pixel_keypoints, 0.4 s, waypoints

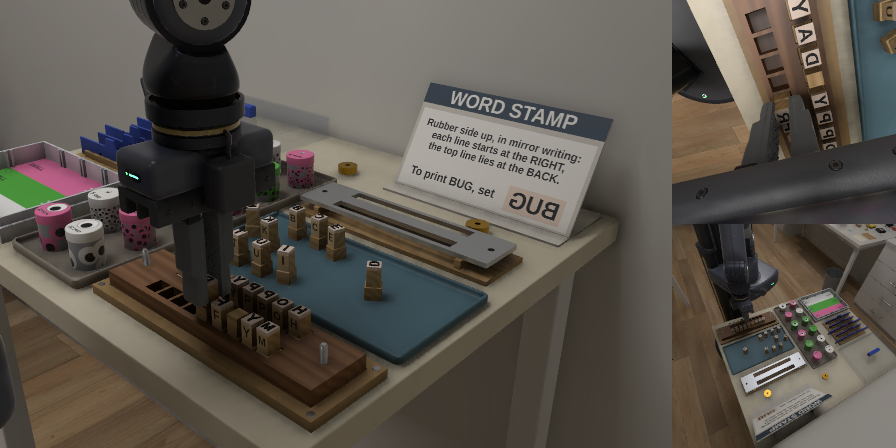R -103 47 567, -2 91 42, 67 -30 68, 12. Base. Camera 333, 1 -91 -41

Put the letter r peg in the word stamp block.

R362394509358616510386596505 B500500500
